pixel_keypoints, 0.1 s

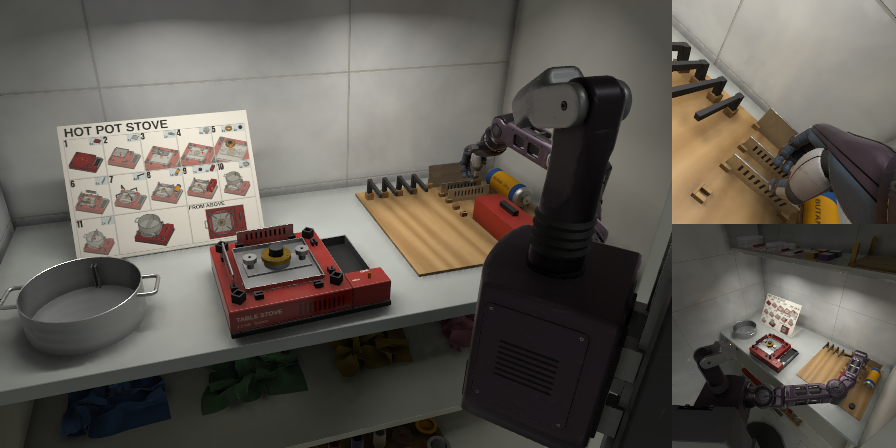R 349 -124 1439, -4 83 55, -30 -53 79, 15, tips 12 26 105, 20 53 105, 5 53 105, -8 33 56, -18 33 50. Base. Camera 643, 1 -88 -47

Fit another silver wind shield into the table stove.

R641364501635431504631424499t500500499i500500500m500500500r500501500l500500500 B500500500
